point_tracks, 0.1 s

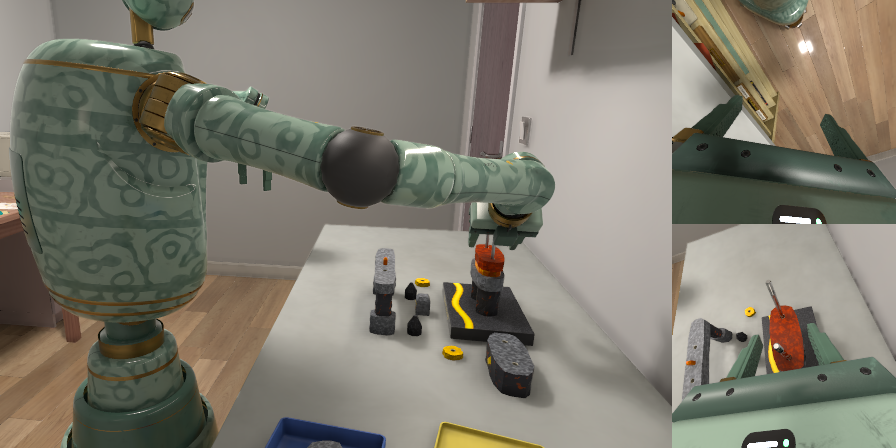R 294 33 888, 9 45 89, 99 6 -13, 63. L -223 -113 1301, -2 96 26, -67 -21 71, 110. Base. Camera 422, 2 -96 -26
0: (506.7, 210.0, 0.782)
1: (468.9, 239.0, 0.894)
2: (514.8, 241.9, 0.883)
10: (252.5, 137.8, 1.270)
11: (241.3, 178.6, 1.348)
12: (267.2, 185.5, 1.255)
base: (0.000, 0.000, 0.000)

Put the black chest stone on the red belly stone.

0: (510.2, 203.6, 0.762)
1: (470.5, 241.0, 0.867)
2: (519.6, 244.1, 0.855)
10: (252.5, 137.8, 1.270)
11: (241.2, 178.6, 1.348)
12: (267.1, 185.5, 1.255)
